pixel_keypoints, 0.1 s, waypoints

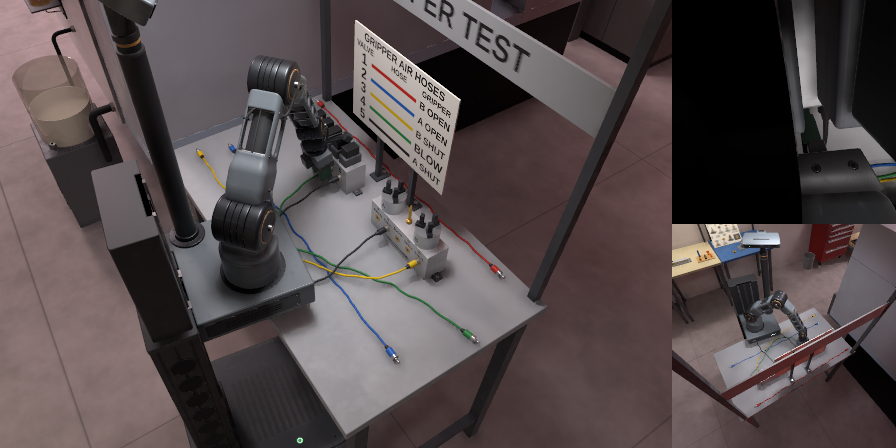R -43 -160 1710, 15 58 80, 54 63 -56, 32. Base. Camera 1227, 0 -67 -75

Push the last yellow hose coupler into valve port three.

R470371481472406482482421482 B500500499
